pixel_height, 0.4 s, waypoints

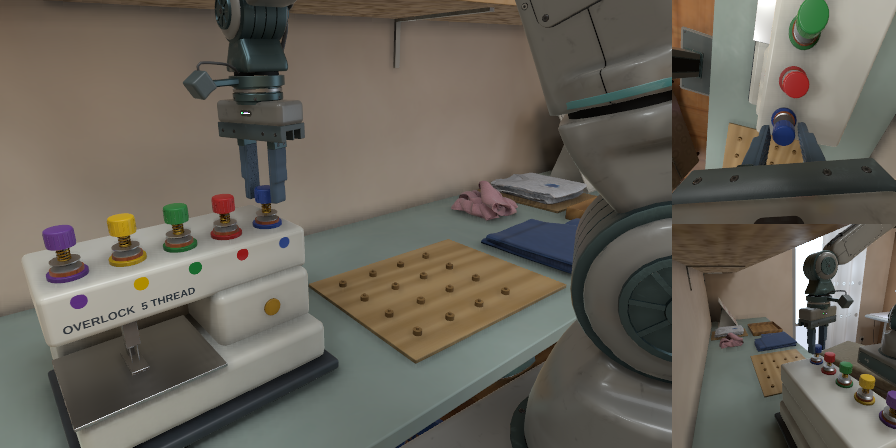R -100 165 599, 0 100 0, -83 0 56, 36. Base. Camera 418, -1 34 94, 100 2 0

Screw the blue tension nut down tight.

R264190253500396501500
